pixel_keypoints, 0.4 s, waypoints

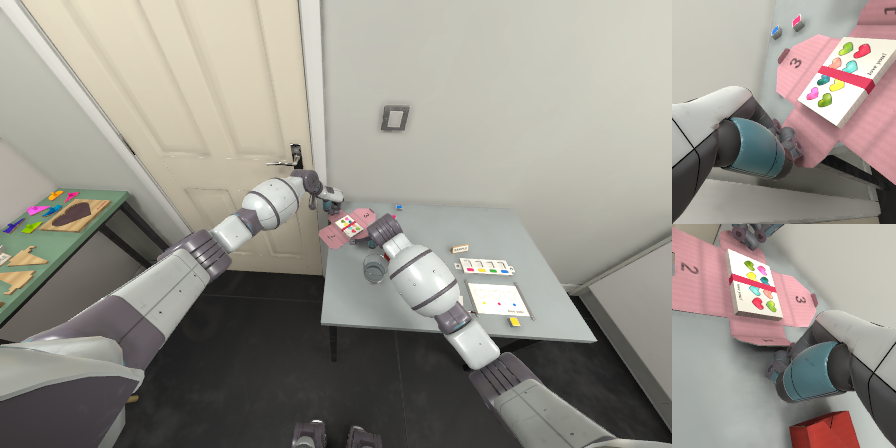R 168 96 905, 18 70 69, 4 -71 70, 0, tips 47 79 126, 30 53 79, 7 50 80. L -23 -62 1042, -10 50 86, -93 25 -25, 0, tips 47 -78 126, 30 -53 79, 8 -50 80. Base. Camera 1539, 0 -66 -75

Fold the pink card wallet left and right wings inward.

R538503500540537500540531500t499501499i500499500m500500500 L496454496492478496496477496t498497499i500501500m500500500
